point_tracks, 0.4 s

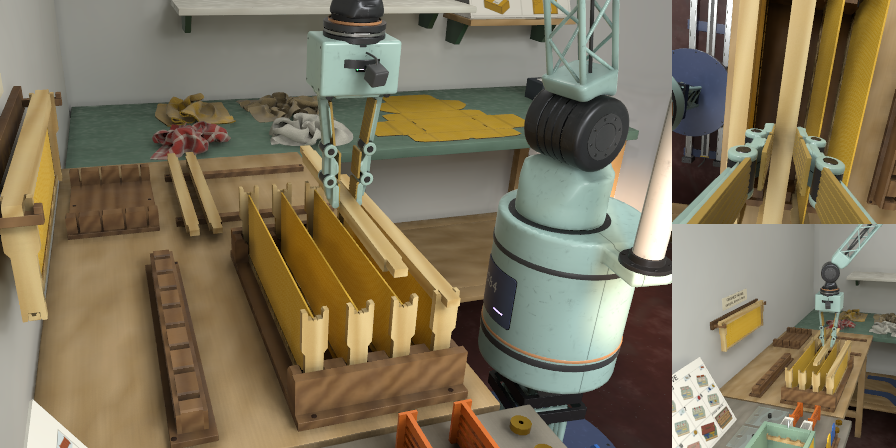R 14 -55 1068, -5 89 45, -95 10 -30, 24. Base. Camera 621, 4 -90 -42
0: (348.1, 115.7, 1.015)
1: (356.8, 187.5, 1.075)
2: (330.5, 189.8, 1.062)
base: (0.000, 0.000, 0.000)

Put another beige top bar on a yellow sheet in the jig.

0: (355.2, 130.8, 1.005)
1: (357.8, 203.9, 1.059)
2: (345.6, 205.1, 1.053)
